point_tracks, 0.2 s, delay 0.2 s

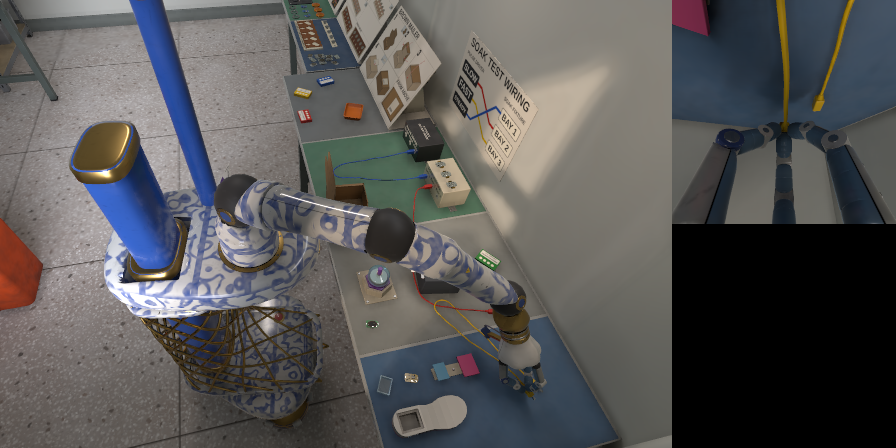R 442 375 930, 33 88 34, 94 -31 -12, 3, tips 0 -12 146, 10 7 146, -3 2 141. Base. Camera 1808, 4 -60 -80
0: (516.9, 345.0, 0.889)
1: (521.1, 386.4, 0.932)
2: (530.9, 383.9, 0.929)
3: (0.000, -0.012, 0.146)
4: (0.010, 0.007, 0.146)
5: (-0.003, 0.002, 0.141)
base: (0.000, 0.000, 0.000)

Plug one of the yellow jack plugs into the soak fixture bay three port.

0: (515.7, 313.4, 0.888)
1: (525.0, 354.2, 0.932)
2: (532.9, 350.7, 0.931)
3: (0.001, 0.002, 0.138)
4: (-0.003, -0.011, 0.134)
5: (-0.004, 0.003, 0.144)
